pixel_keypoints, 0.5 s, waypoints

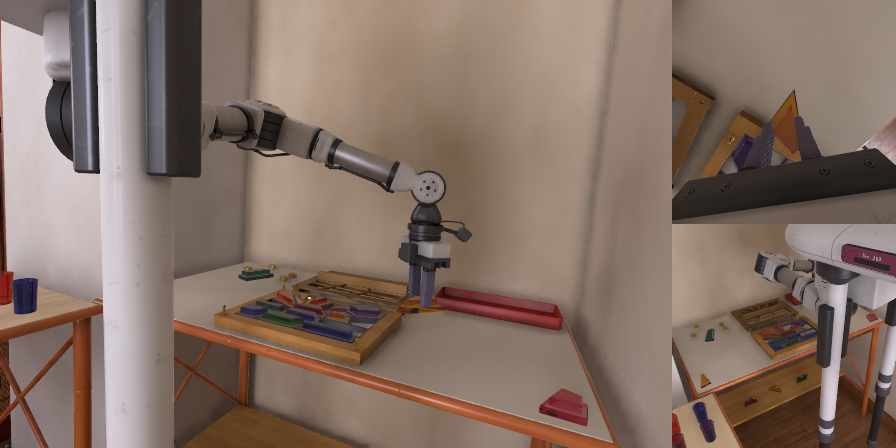R 170 150 761, -5 99 10, 39 12 -92, 29. Base. Camera 297, 6 -99 -10

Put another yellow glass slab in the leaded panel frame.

R515506606510583586514586623 B500500500
